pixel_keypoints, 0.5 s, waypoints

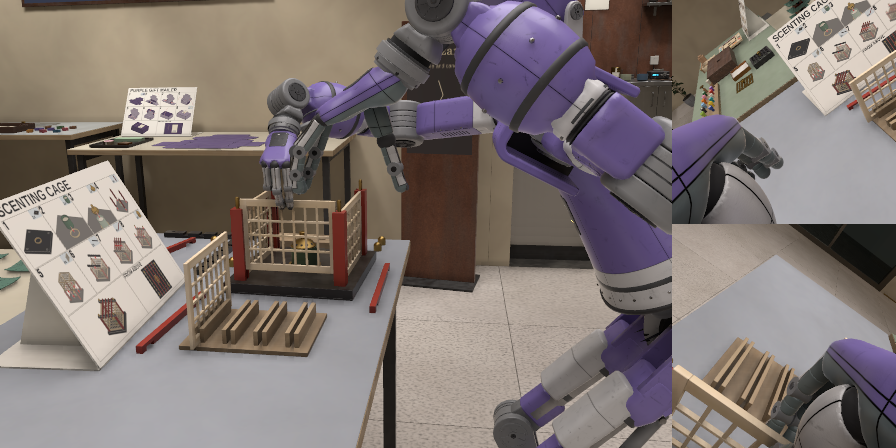R -97 -44 1331, 3 98 22, -19 22 -96, 3, tips 15 36 124, 24 54 125, 7 53 126, -10 42 60. L 19 -51 812, 2 97 25, 99 2 -17, 96, tips 15 12 123, 21 -106 124, 4 -106 125, -13 -107 122. Base. Camera 481, -2 -97 -25

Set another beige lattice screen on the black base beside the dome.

R448391504452480502449483506t500502500i499499500m500498499r500500500
